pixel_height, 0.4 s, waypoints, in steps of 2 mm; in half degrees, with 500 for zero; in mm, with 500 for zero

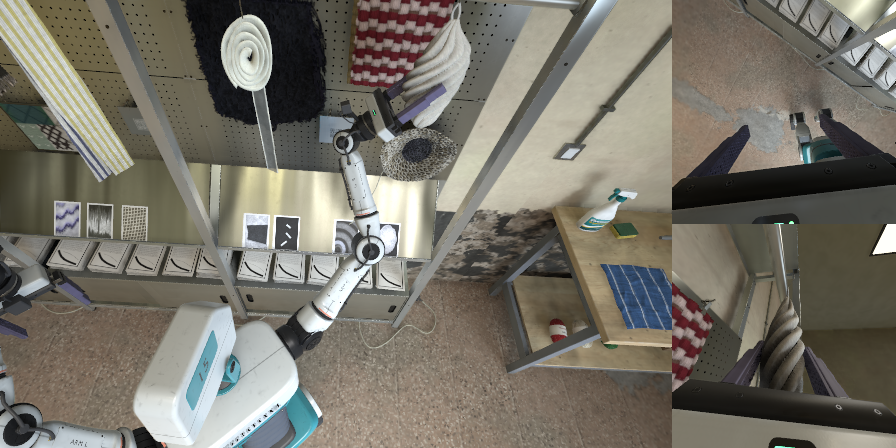R 254 457 723, 72 -69 11, 20 6 -98, 70. L -628 858 285, 0 100 0, 78 0 62, 128. Camera 2170, 5 83 56, 100 -6 0

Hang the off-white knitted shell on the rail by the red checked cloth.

R429082848498500500498 L053314656
